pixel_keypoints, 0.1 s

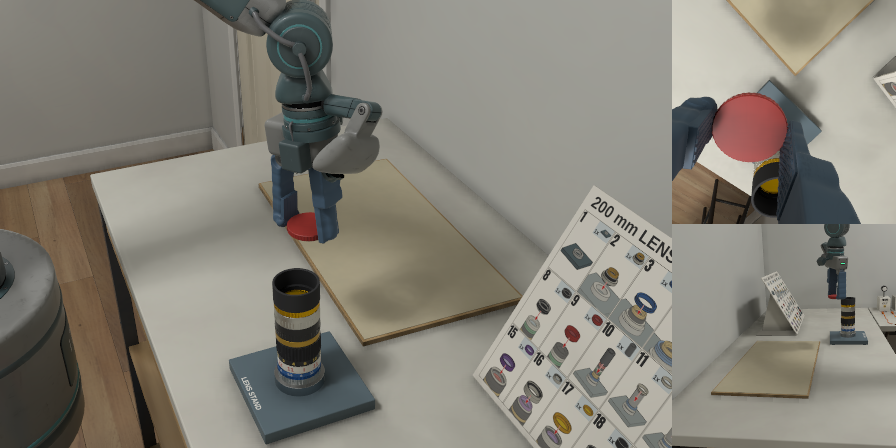R -15 6 1030, 11 88 47, 78 22 -59, 55. Base. Camera 757, 0 -85 -53

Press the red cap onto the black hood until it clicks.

R470392444462519444502537449 B500500500
